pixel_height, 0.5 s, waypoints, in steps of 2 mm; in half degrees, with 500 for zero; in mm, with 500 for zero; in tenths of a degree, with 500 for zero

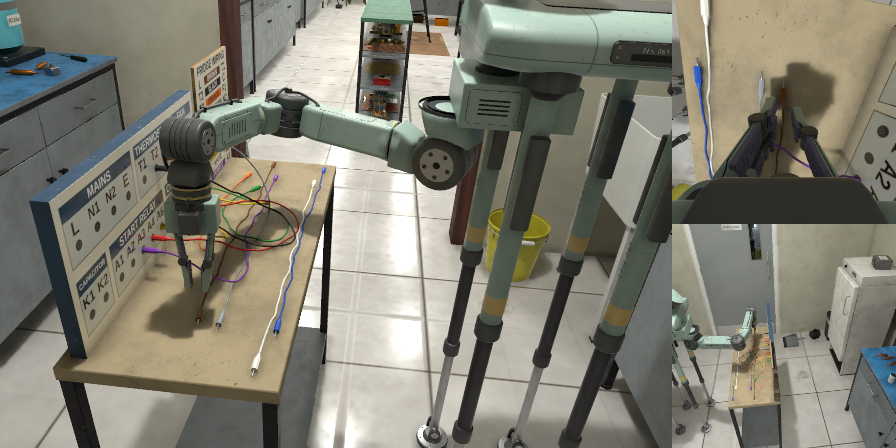R -220 551 772, 1 99 -14, -100 0 -7, 18. Base. Camera 1410, 2 49 87, 100 -4 0

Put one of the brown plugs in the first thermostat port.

R199301400500501500500 B500500500
